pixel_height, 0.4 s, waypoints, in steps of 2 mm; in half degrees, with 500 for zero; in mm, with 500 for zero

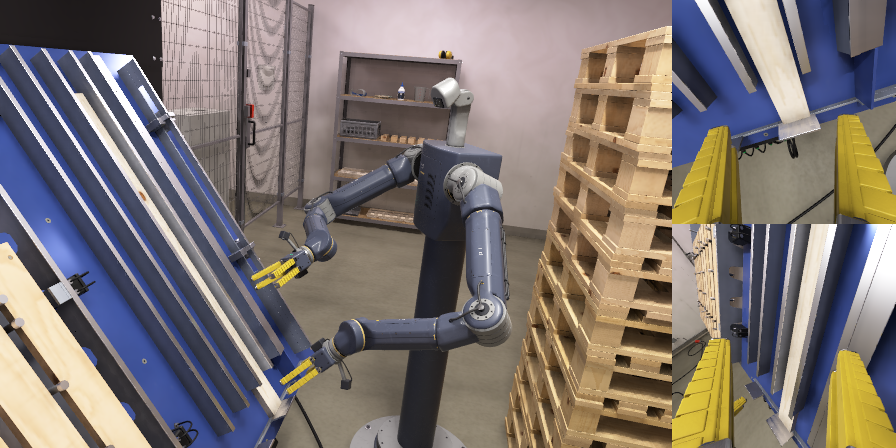R -171 606 1306, -69 32 -65, -50 43 75, 110. L -54 838 1181, -68 72 13, 37 18 91, 110. Camera 1575, 2 30 95, 100 -8 0

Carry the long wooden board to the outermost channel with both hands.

R258305464517531479501 L290381359515481480501
